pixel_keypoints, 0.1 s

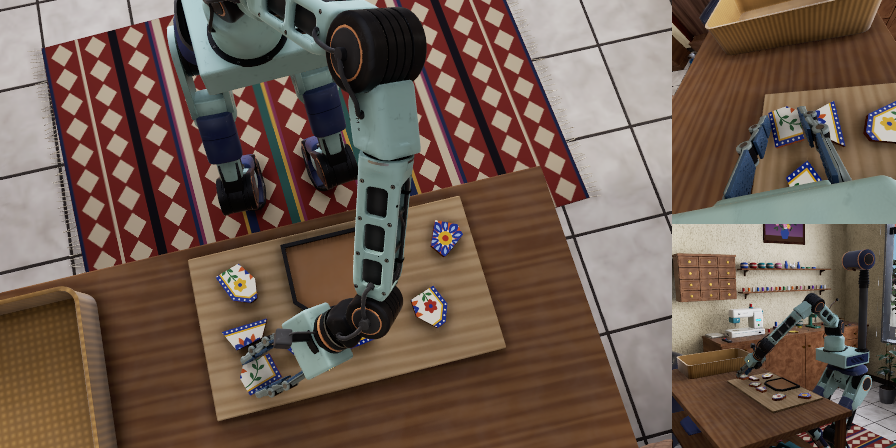R -129 254 957, -66 48 58, -44 -87 22, 48. Camera 1062, 1 -24 -97

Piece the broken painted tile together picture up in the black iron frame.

R466662504434730502417690498
